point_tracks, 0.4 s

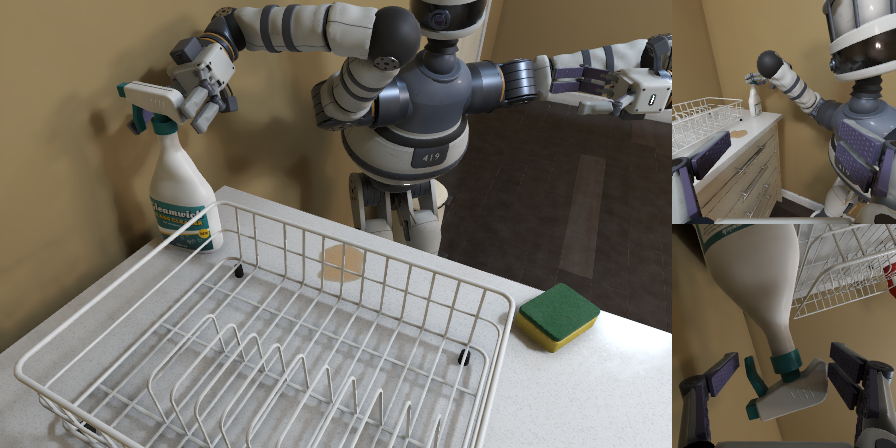R -242 -140 626, -29 79 -53, 88 0 -48, 106. L 388 -222 761, -100 1 9, 7 -59 80, 120. Camera 496, 1 -79 -62
0: (200.4, 69.6, 0.690)
1: (131.8, 127.0, 0.656)
2: (194.3, 117.0, 0.595)
10: (638.4, 89.6, 0.751)
11: (550.4, 78.4, 0.818)
12: (579.1, 108.0, 0.705)

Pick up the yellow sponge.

0: (210.6, 63.4, 0.703)
1: (142.2, 119.0, 0.674)
2: (203.8, 109.4, 0.608)
10: (638.4, 89.6, 0.751)
11: (550.4, 78.4, 0.818)
12: (579.1, 107.9, 0.705)
